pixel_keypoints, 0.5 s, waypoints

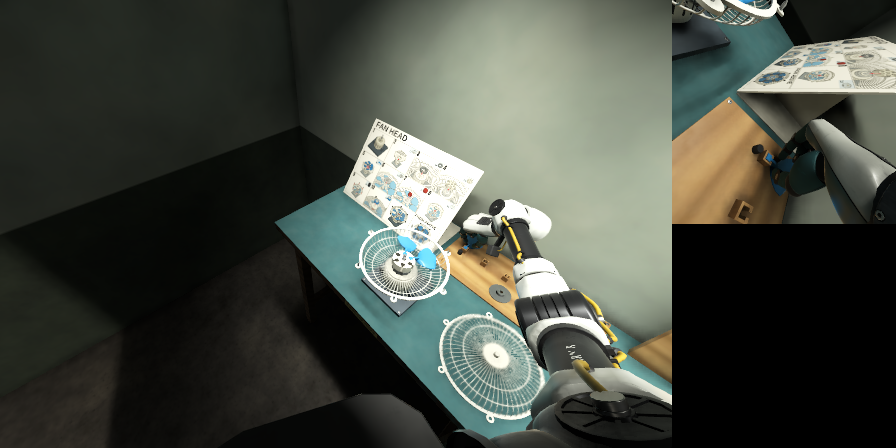R 431 59 879, 20 55 81, -64 -55 54, 6, tips 15 32 124, 16 61 125, 6 43 74, -10 40 66, -21 39 59. Base. Head -15 46. Camera 708, 0 -69 -72

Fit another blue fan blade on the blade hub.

R638499511636534507626524512t499500500i499501500m500500500r500500500l500500499 B500500500 E500500
